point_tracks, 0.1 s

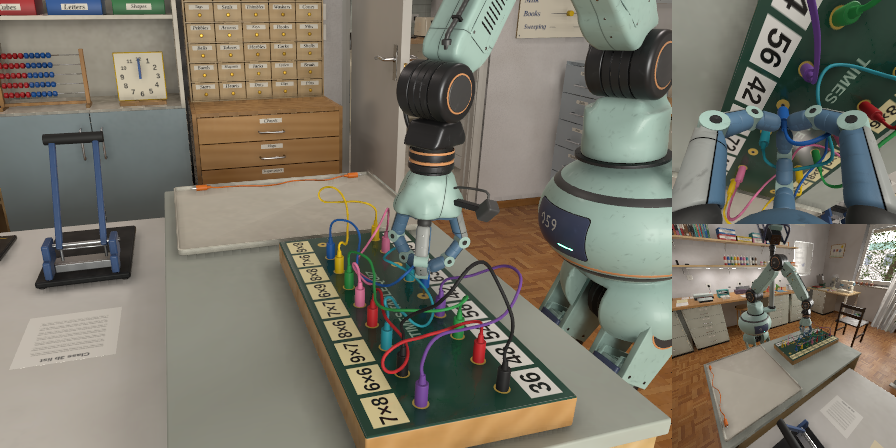R 125 67 800, 0 93 37, -97 9 -24, 8, tips 0 -13 133, 11 6 133, -9 6 132. Base. Camera 436, 0 -93 -37
0: (428.4, 189.6, 0.756)
1: (432.5, 269.4, 0.804)
2: (414.0, 271.6, 0.797)
3: (0.000, -0.013, 0.133)
4: (0.011, 0.006, 0.133)
5: (-0.009, 0.006, 0.132)
base: (0.000, 0.000, 0.000)

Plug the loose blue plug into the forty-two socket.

0: (427.5, 192.4, 0.758)
1: (429.1, 272.2, 0.804)
2: (415.6, 273.9, 0.799)
3: (0.000, -0.006, 0.128)
4: (0.003, 0.001, 0.126)
5: (0.000, 0.001, 0.126)
